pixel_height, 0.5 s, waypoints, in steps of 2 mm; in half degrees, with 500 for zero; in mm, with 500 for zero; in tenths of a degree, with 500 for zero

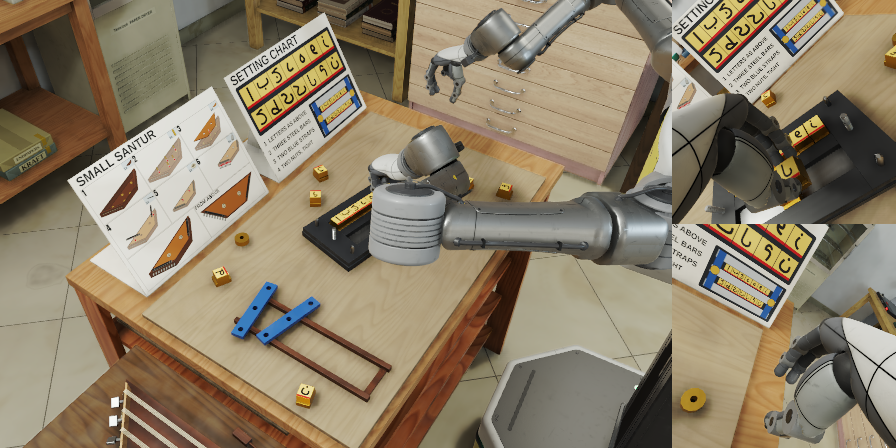R 265 881 1373, 0 100 0, -68 0 73, 40, tips 14 23 134, 26 79 135, 7 79 135, -11 43 71. L 117 938 1047, 0 100 0, 67 0 -74, 20, tips 15 -32 134, 26 -68 135, 7 -68 135, -11 -47 60. Base. Camera 1843, 0 70 72, 100 0 0

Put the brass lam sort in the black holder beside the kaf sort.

R443092481500500500501t500500500i500500500m500499500r500500500 L389201446500501500485t502478493i499511497m499511496r500501500 B500500500
